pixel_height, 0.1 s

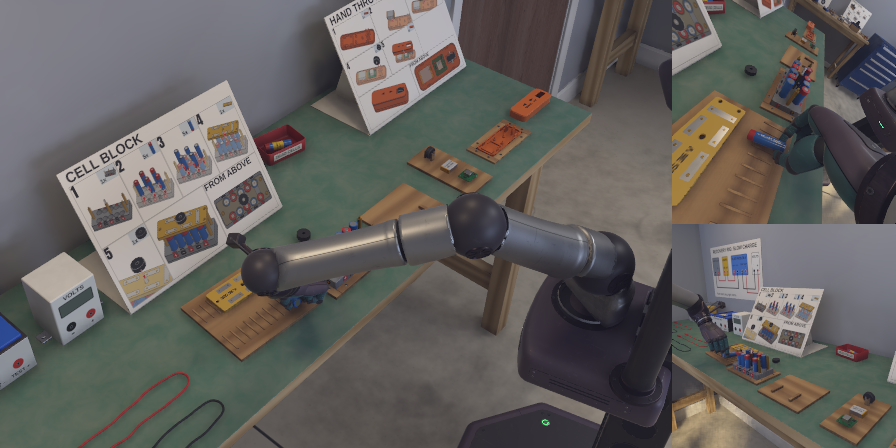R -58 1202 1097, -13 98 14, 70 -1 72, 6, tips 16 33 124, 15 64 125, 7 44 66, -10 42 59, -22 41 54. Base. Camera 1235, 1 68 74, 100 -2 0

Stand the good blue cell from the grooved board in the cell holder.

R291293046503500503496t501503499i500496499m500500502r500499502l501499502 B500500500
